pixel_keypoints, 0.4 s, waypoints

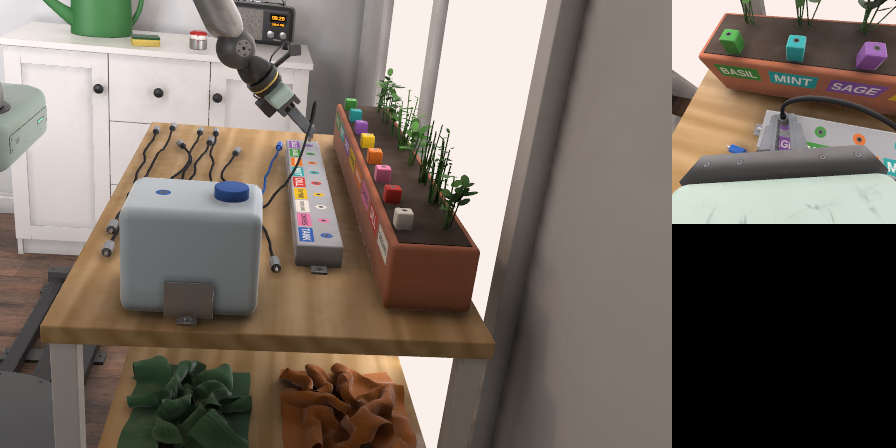R -62 -201 1540, 59 62 52, 36 38 -85, 13. Base. Camera 470, 10 -92 -37

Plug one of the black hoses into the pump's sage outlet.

R433304504468362500471366507 B500500500
